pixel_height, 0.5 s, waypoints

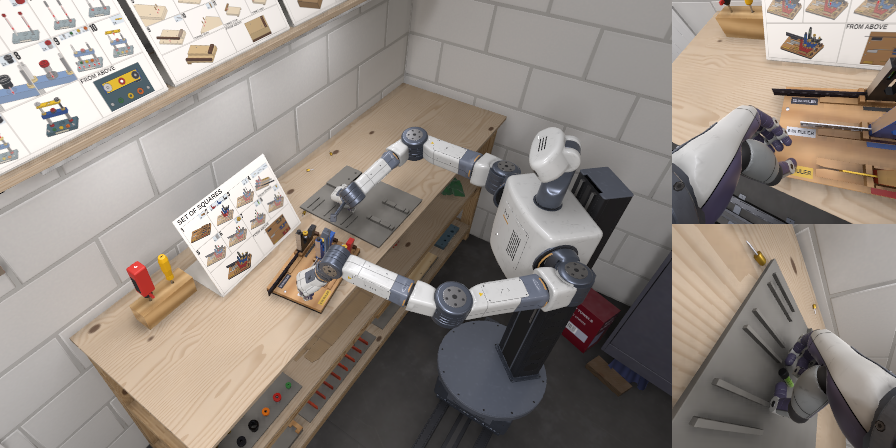R 34 1245 1375, 34 87 36, -71 -1 70, 14, tips 17 26 106, 17 68 108, 6 43 74, -10 40 66, -21 39 60. L -71 1163 925, 20 91 37, 97 -24 6, 18, tips 15 -31 124, 21 -64 125, 4 -63 125, -12 -64 122, -27 -66 110. Base. Camera 1253, 0 70 72, 100 1 0

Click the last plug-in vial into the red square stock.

R345206006500500500491t500505500i500492500m500500500r500500500l500500500 L314284089500500500501t500500500i500499500l500500500 B500500500
